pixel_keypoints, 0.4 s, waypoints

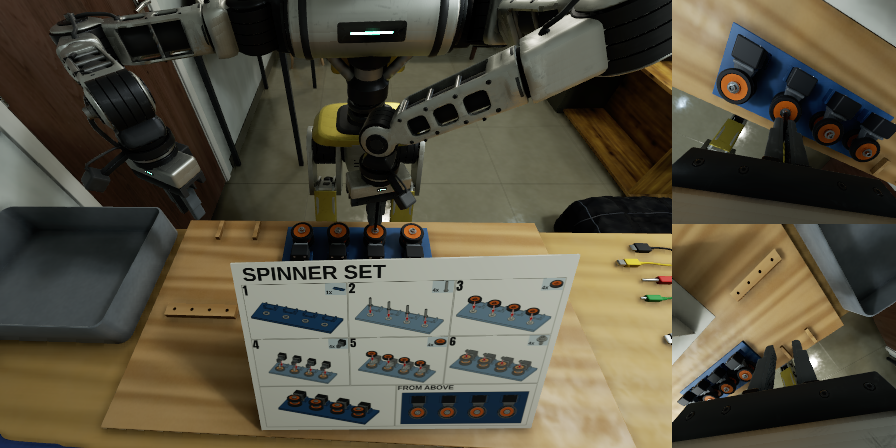R -263 -28 551, 5 62 78, -88 -34 33, 24. L 81 -12 640, 4 63 77, -98 19 -10, 5. Base. Camera 593, -4 -62 -78

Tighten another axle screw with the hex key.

R321397500 L540427502533493500540489503 B500500500
